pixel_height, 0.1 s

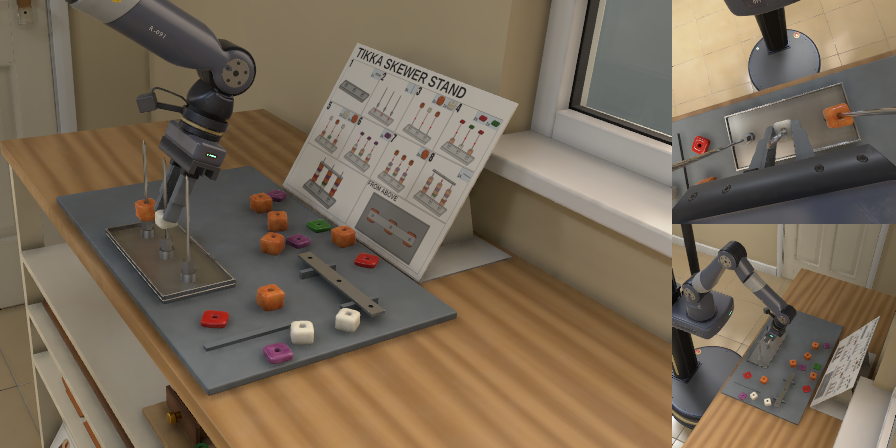R -218 490 1088, -35 91 -21, -54 -1 84, 24. Base. Camera 585, 2 42 91, 100 -6 0

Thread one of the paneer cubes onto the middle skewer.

R167221076500500499497 B500500500
